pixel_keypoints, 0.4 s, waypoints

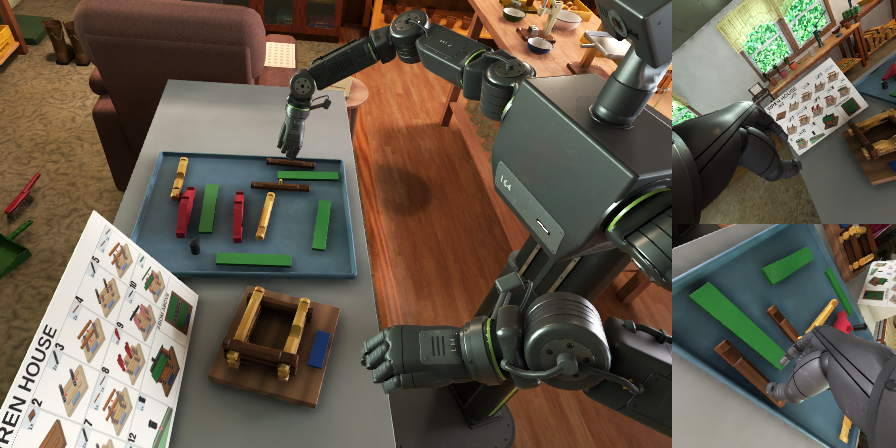R -127 -206 1266, -29 38 88, -5 91 -41, 15, tips 13 20 105, 13 59 105, 5 37 62, -8 34 56, -18 32 50. L 58 165 525, -35 53 77, 93 25 25, 18, tips 13 -18 104, 13 -61 105, 5 -37 62, -8 -34 56, -18 -33 50. Base. Camera 861, 11 -68 -72

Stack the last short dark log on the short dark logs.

R465354512456379512454399510t500500500i500500500m500500500r500500499l500500500 L600654499560711498534704500t500499500i499500500m501500500r501500500l500500499 B500500500
